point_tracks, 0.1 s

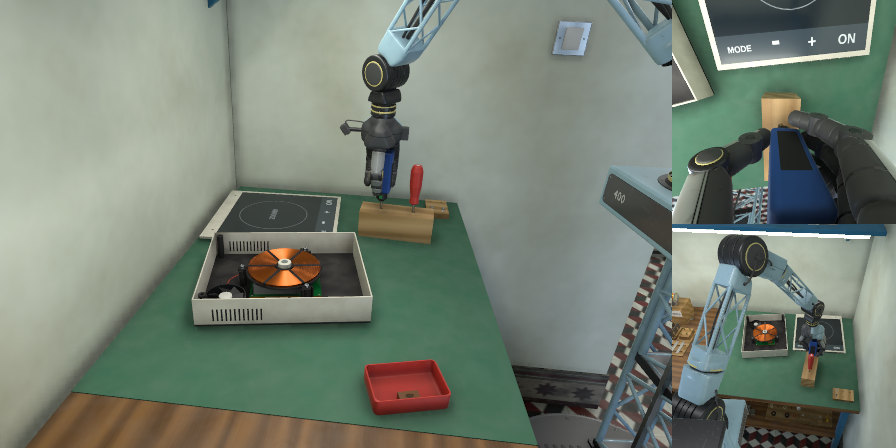R 110 -107 1201, -1 87 49, 21 -48 85, 36, tips 0 -28 175, 30 14 173, 0 31 178, -30 30 178. Base. Camera 557, 4 -90 -43
0: (380.6, 136.8, 1.142)
1: (376.2, 186.0, 1.177)
2: (379.1, 177.3, 1.225)
3: (0.000, -0.028, 0.175)
4: (0.030, 0.014, 0.173)
5: (0.000, 0.031, 0.178)
6: (-0.030, 0.030, 0.178)
base: (0.000, 0.000, 0.000)

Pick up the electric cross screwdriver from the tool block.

0: (381.4, 130.3, 1.136)
1: (377.3, 178.8, 1.177)
2: (379.4, 172.5, 1.213)
3: (0.000, -0.001, 0.164)
4: (0.030, 0.013, 0.173)
5: (0.000, 0.010, 0.172)
6: (-0.030, 0.011, 0.173)
